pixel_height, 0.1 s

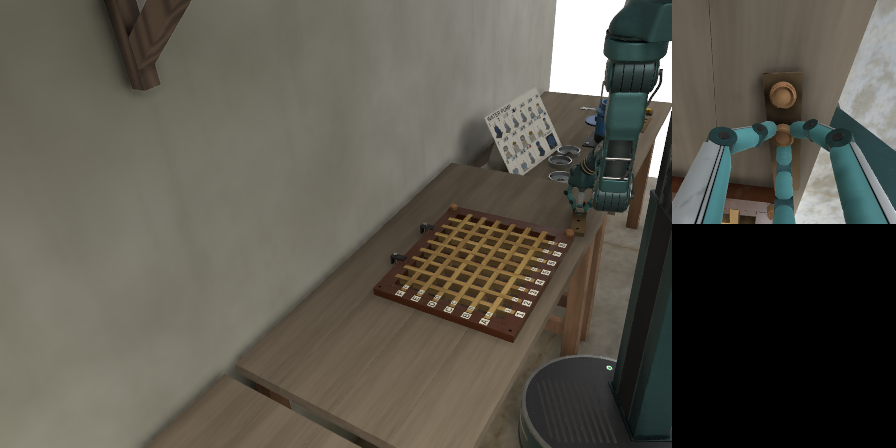R 709 1037 1629, 0 100 0, 56 0 -83, 20, tips 0 -19 151, 14 8 152, -16 9 151. Base. Camera 1072, -6 52 85, 99 12 0

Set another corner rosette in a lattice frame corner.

R579207036500500500505t500531480i463478467m537478468 B500500500
